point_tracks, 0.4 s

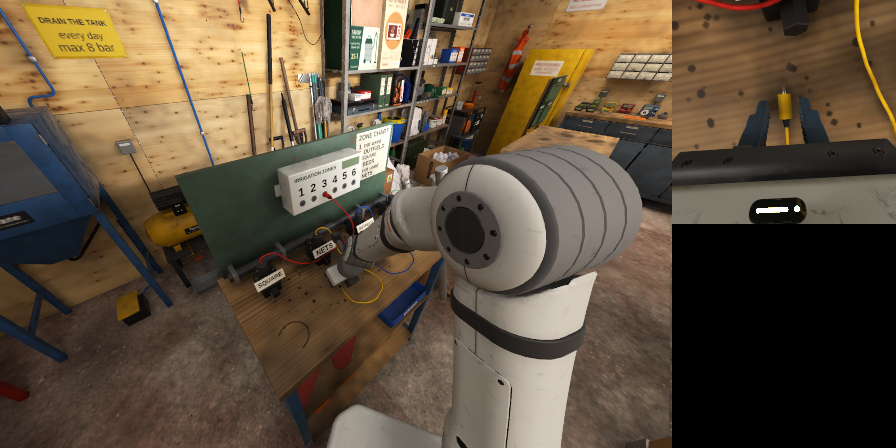R 5 180 713, -24 51 83, 83 -34 45, 32. Base. Head 18 38. Camera 1482, 0 -79 -61
0: (346.9, 266.1, 0.614)
1: (329.6, 283.2, 0.702)
2: (343.1, 275.8, 0.725)
base: (0.000, 0.000, 0.000)
head: (0.311, 0.659)

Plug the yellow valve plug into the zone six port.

0: (346.4, 267.9, 0.620)
1: (329.3, 284.5, 0.708)
2: (342.7, 277.2, 0.731)
